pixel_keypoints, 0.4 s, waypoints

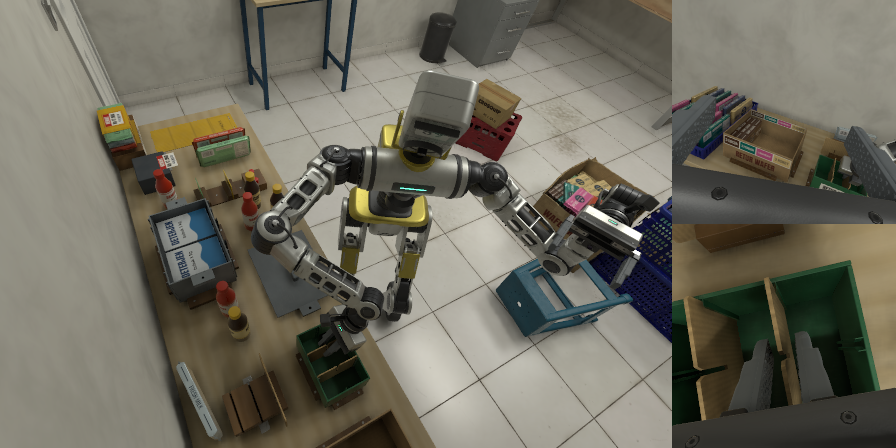R -27 329 980, -52 67 53, -47 -74 48, 20. L 481 74 707, -69 60 -42, -73 -56 39, 110. Base. Camera 1067, 9 -58 -81

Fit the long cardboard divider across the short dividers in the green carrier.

R514633440494686440484660446 L769500500 B500500500
